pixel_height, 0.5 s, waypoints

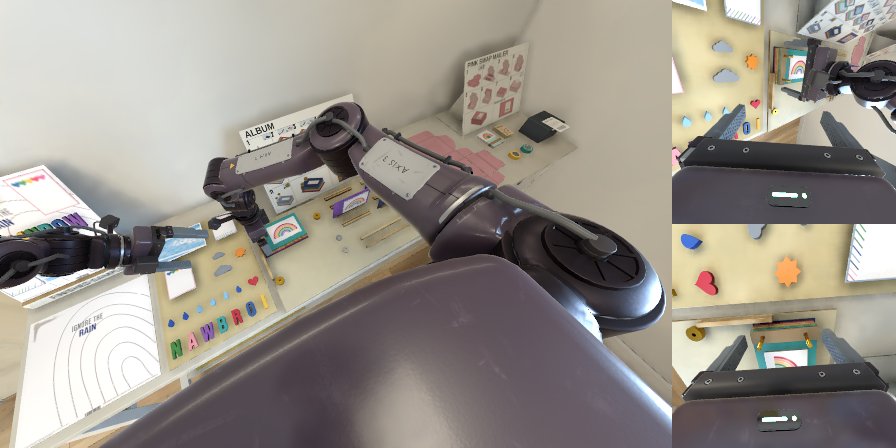R -241 646 349, 0 100 0, -51 0 86, 110. L -350 505 237, 61 70 36, 61 -71 35, 110. Base. Head -31 58. Camera 701, 0 85 53, 100 0 0

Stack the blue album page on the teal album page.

R278214125500500500460 L193249196 B500500500
